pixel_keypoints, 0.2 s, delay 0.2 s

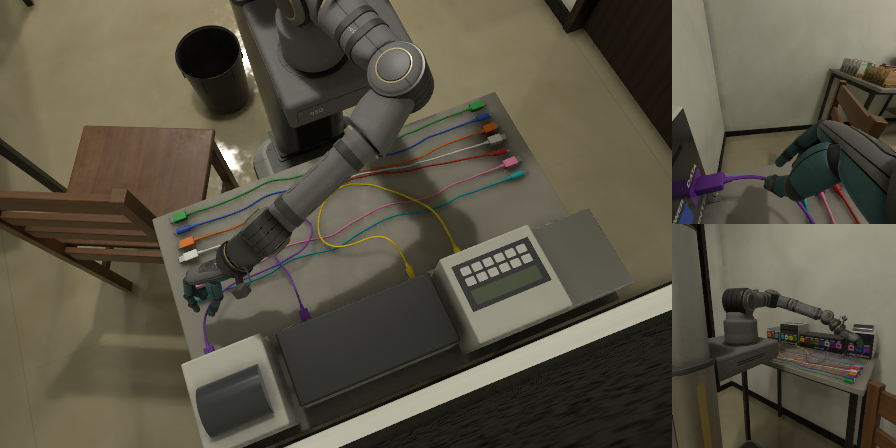R -236 151 911, -11 83 55, -96 -23 14, 7, tips 13 25 105, 13 53 105, 5 36 63. Base. Camera 974, -5 -35 -94

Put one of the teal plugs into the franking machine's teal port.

R381535505378613511365597516t500500500i500500500m500500499 B500500500
